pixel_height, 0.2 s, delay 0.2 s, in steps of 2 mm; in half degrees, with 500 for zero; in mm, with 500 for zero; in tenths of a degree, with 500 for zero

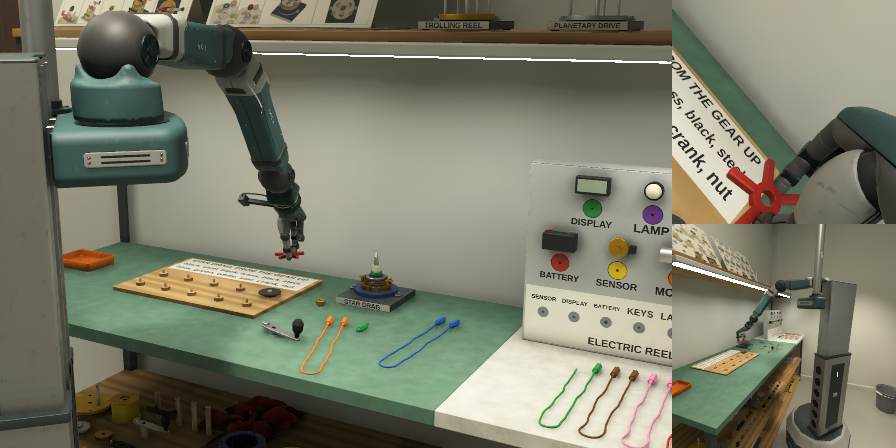R -104 533 1943, 1 100 2, 33 -2 94, 10, tips 15 29 124, 15 62 126, 7 45 63. Base. Camera 1462, 0 23 97, 100 0 0

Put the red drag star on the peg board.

R244260451500481500490t501513497i502488496m500500500 B500500500
